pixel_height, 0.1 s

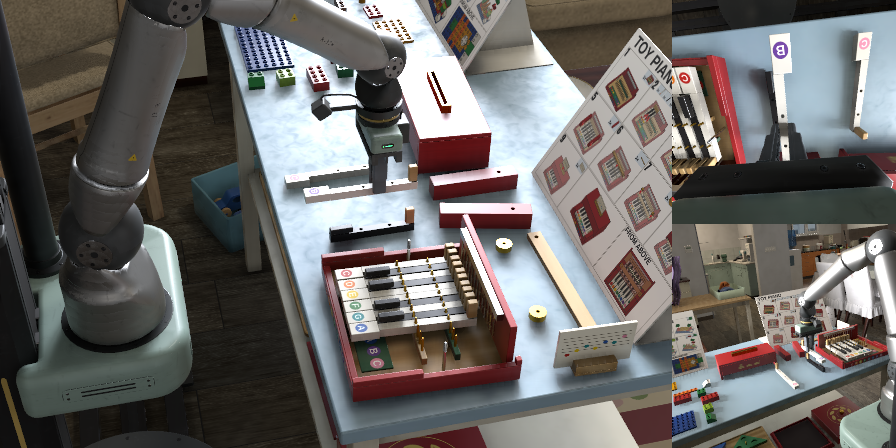R 57 970 1308, 0 100 0, -21 0 98, 11. Base. Camera 1059, -1 63 78, 100 1 0

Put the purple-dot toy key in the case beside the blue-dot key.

R386198092499500500489 B500500500
